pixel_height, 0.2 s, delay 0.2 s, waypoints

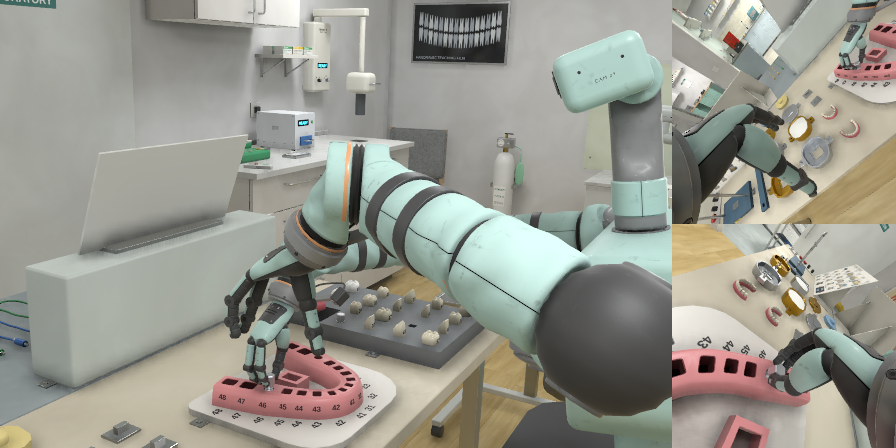R -94 491 1031, 0 100 -2, -66 -1 -76, 12, tips 13 27 104, 20 51 105, 5 51 105. L -55 289 705, 0 100 0, 86 0 -52, 81, tips 13 10 103, 18 -89 104, 3 -90 105. Base. Camera 556, 1 23 97, 100 -2 0

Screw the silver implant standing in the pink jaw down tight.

R269375065499601498488t504532482i497483492m499483490 L277335267500500500500 B500500500
